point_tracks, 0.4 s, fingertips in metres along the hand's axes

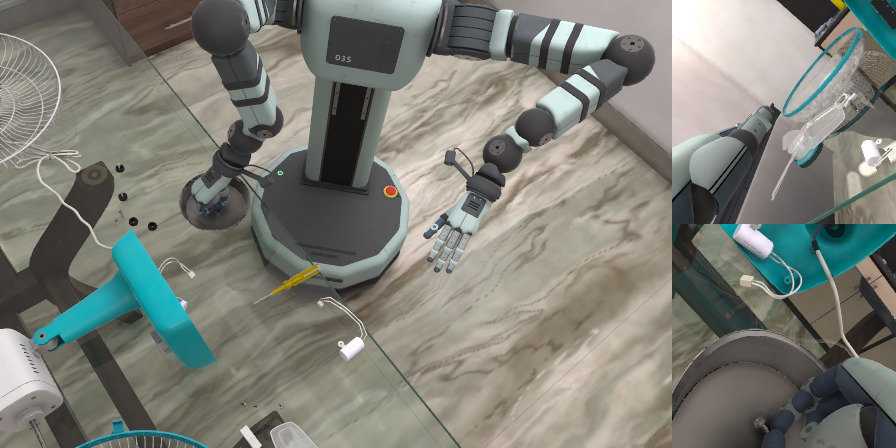R -267 -29 1289, -10 51 85, -81 45 -37, 0, tips 15 31 90, 16 43 92, 5 37 54, -8 36 48. L 202 43 1121, -29 74 60, 41 -47 78, 25, tips 47 -87 62, 23 -122 80, 4 -126 89, -15 -121 82. Camera 1133, 11 -50 -86
0: (206.7, 177.3, 1.186)
1: (215.7, 207.4, 1.292)
2: (207.4, 211.5, 1.285)
3 thumb: (0.015, 0.031, 0.090)
4 index: (0.016, 0.043, 0.092)
5 middle: (0.005, 0.037, 0.054)
6 ring: (-0.008, 0.036, 0.048)
10: (469.8, 196.5, 1.048)
11: (445.8, 239.8, 1.138)
12: (439.4, 251.7, 1.103)
13 thumb: (0.047, -0.087, 0.062)
14 index: (0.023, -0.122, 0.080)
15 middle: (0.004, -0.126, 0.089)
16 ring: (-0.015, -0.121, 0.082)

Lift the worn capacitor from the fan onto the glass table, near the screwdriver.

0: (206.7, 177.3, 1.186)
1: (217.6, 206.4, 1.294)
2: (205.4, 212.5, 1.283)
3 thumb: (0.014, 0.023, 0.090)
4 index: (0.015, 0.054, 0.092)
5 middle: (0.005, 0.037, 0.061)
6 ring: (-0.008, 0.034, 0.055)
10: (469.8, 196.6, 1.049)
11: (445.9, 239.7, 1.139)
12: (439.3, 251.9, 1.103)
13 thumb: (0.047, -0.087, 0.063)
15 middle: (0.004, -0.129, 0.086)
